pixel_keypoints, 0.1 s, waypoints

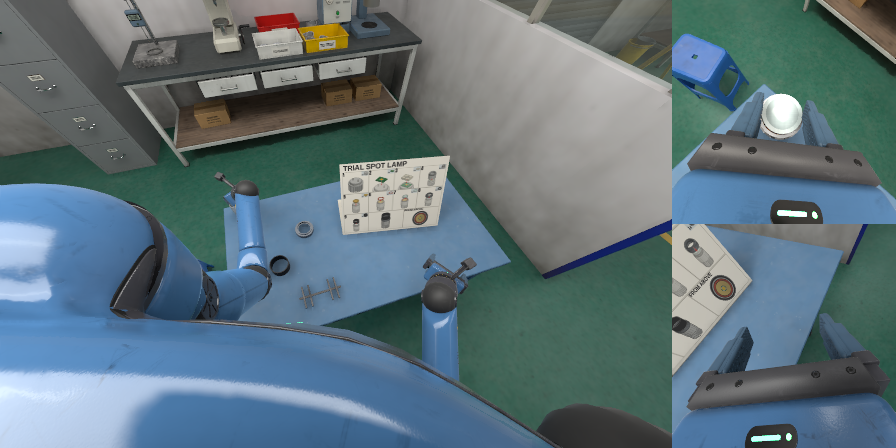R 356 142 722, 50 -15 85, 75 56 -34, 94. L -425 -116 931, -57 -3 82, 63 -66 41, 55. Base. Camera 849, 0 -52 -85

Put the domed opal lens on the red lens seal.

R605585498593548498625581499 L405455502404451499392464505 B500500500
